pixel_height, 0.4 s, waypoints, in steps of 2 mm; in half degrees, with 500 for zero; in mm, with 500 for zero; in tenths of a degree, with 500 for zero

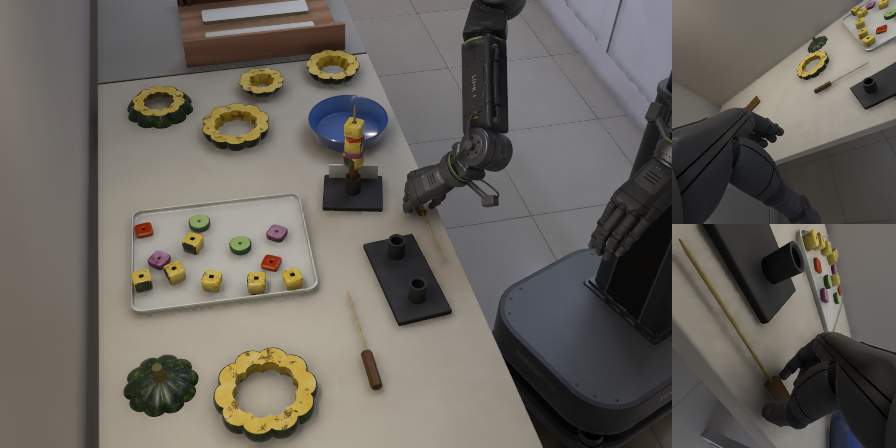R 162 1037 1115, -3 90 43, -97 8 -24, 19, tips 13 17 105, 12 60 105, 6 37 63, -8 34 56, -18 33 50. L 404 796 808, 0 100 0, 84 0 54, 81, tips 13 10 103, 18 -89 104, 3 -90 105, -11 -90 102, -24 -88 86. Base. Camera 1850, 0 70 72, 100 0 0

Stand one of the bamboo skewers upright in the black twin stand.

R420208405500500500489t500509500i501495500m499499500r500500499l500500500 L620230527500500500500 B500500500
